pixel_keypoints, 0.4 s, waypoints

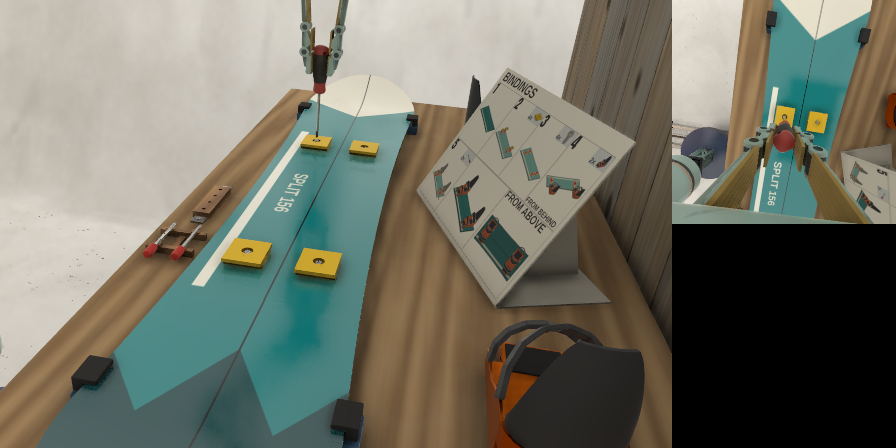R -32 -342 1306, -8 89 45, 99 13 -9, 32. Base. Camera 483, 7 -89 -46

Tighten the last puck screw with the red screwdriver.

R489169501476259491494258510 B500501500
